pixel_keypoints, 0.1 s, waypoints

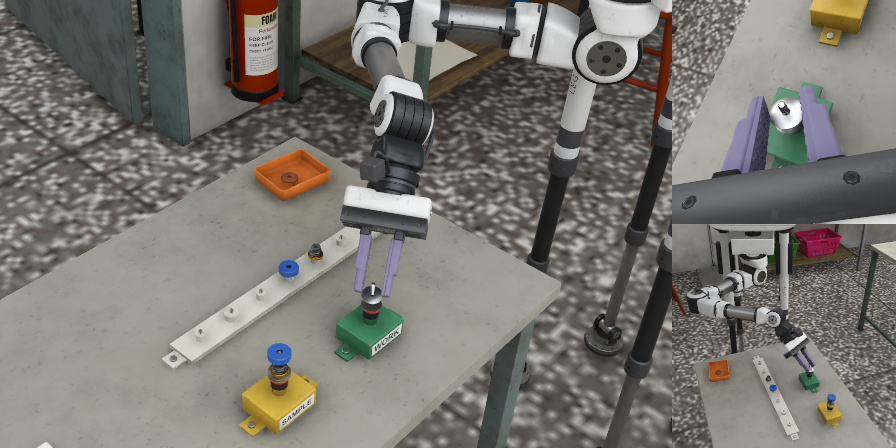R 48 79 1224, -19 97 -17, -98 -16 15, 25. Base. Camera 909, 4 -78 -62

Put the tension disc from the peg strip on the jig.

R552463519549592504522585503 B501500500
